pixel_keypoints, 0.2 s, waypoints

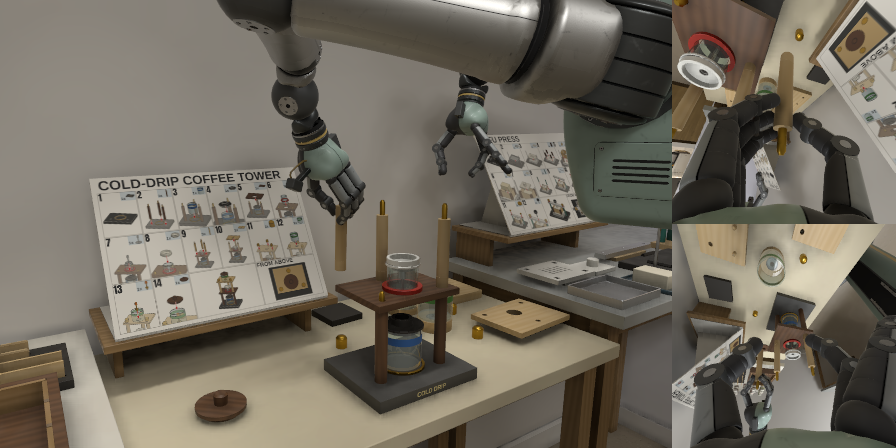R 267 -121 1113, -21 97 -12, 81 10 -57, 50, tips 0 -35 145, 23 101 131, 0 33 147, -23 103 129. L 8 -28 955, 32 77 55, -78 -12 62, 18, tips 0 18 144, 23 -13 145, 0 -18 147, -23 -13 146. Base. Camera 466, -1 -98 -20

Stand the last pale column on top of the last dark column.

R630339500604415502636417498t500500500i500502498m500501500r500500500 L493384446511470443521471451t500496499i500500500m500507498r500500500 B500500500
